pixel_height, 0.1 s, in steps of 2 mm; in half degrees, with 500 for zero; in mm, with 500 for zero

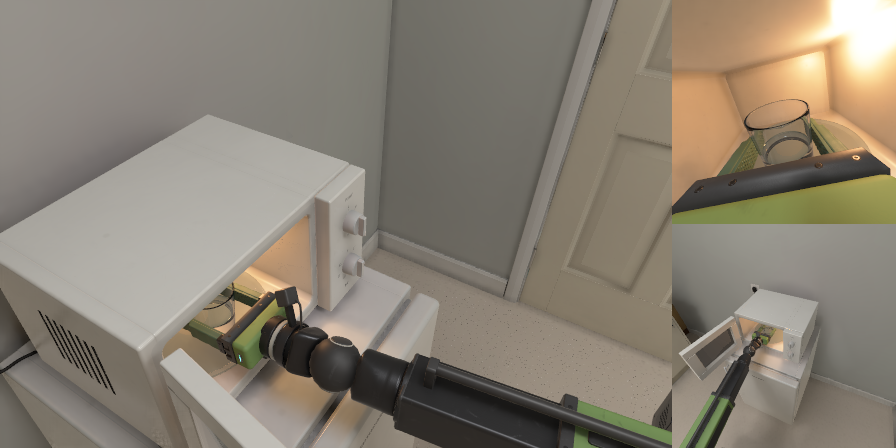R -215 639 574, -84 11 53, 54 0 84, 76. Camera 1602, 0 64 77, 100 0 0

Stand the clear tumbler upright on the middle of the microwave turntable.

R182293480499500498493
